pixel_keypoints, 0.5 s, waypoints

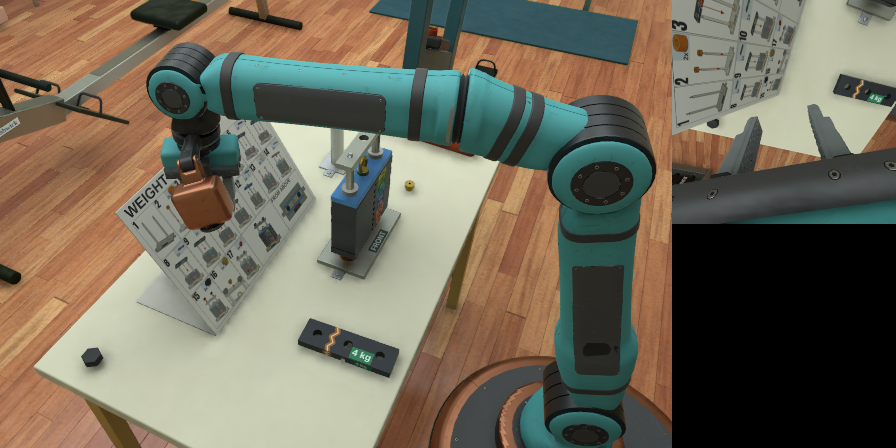R -203 -33 935, 1 73 69, 100 -5 4, 51. Base. Camera 914, 0 -71 -71

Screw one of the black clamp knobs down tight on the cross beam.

R252523506254610496297585519 B500500500
